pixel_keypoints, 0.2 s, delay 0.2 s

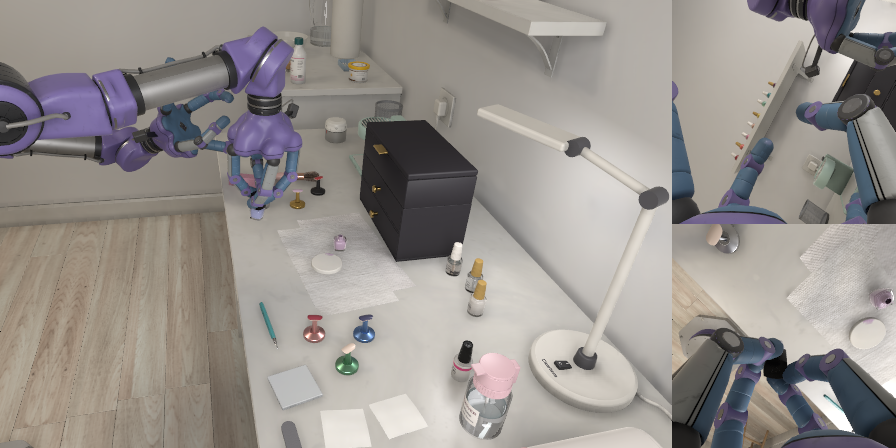R -138 -50 1028, -7 84 54, 37 53 -77, 6, tips 0 -15 175, -5 17 162, -27 11 171, -12 -23 173. L -237 -241 1122, 89 -26 -38, 0 83 -56, 45, tips 0 33 179, 146 0 158, 0 -33 179, -145 0 159. Camera 608, 6 -85 -53

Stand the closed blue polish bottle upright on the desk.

R428410521428488516430495521t493526480i495464496m545464469r535541470 L344357500t500501500i500500500m500500500r499500499
